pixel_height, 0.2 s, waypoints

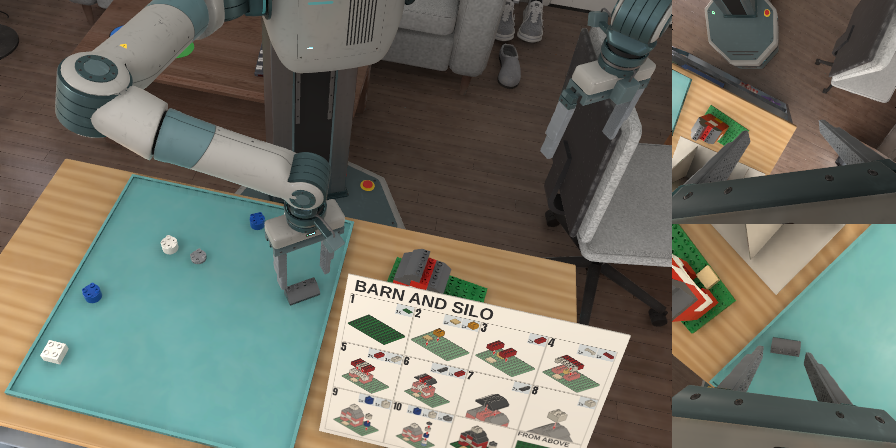R -3 991 654, 0 100 0, -90 0 -43, 76. L 484 776 817, 0 100 0, 92 0 40, 128. Base. Camera 1064, 5 79 61, 100 -6 0

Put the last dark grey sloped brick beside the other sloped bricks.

R301277057500501500500 L579139288 B500500500
